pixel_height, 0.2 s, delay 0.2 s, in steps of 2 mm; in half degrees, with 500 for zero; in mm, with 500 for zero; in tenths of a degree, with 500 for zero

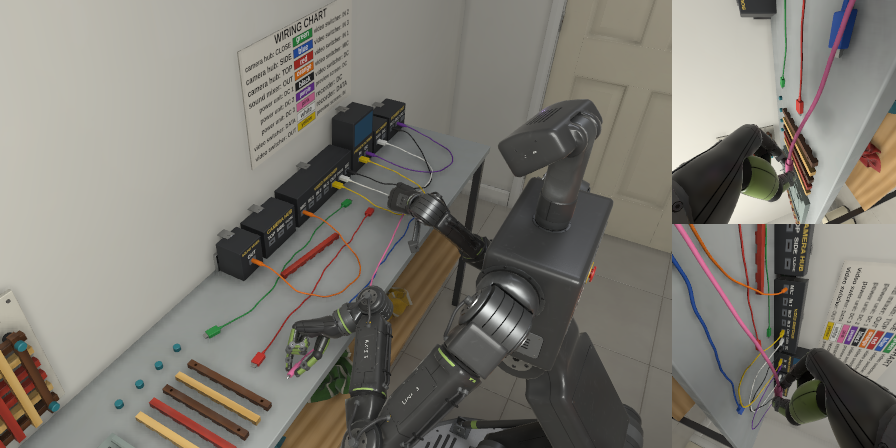R 195 935 1268, 39 55 74, -89 0 47, 1, tips 16 36 124, 16 57 126, 7 45 62, -10 43 56, -22 42 51. L -100 989 752, -46 57 -68, 83 0 -56, 0, tips 17 -37 124, 16 -59 125, 6 -45 62, -10 -43 56, -22 -42 51. Base. Camera 1911, -1 62 78, 100 1 0

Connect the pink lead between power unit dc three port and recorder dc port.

R407200499501485500499t501512496i502488496m500499500r500500499l500500500 L296342495499515500499t500484493i502516493m500500501r500500500l500500500 B500500500
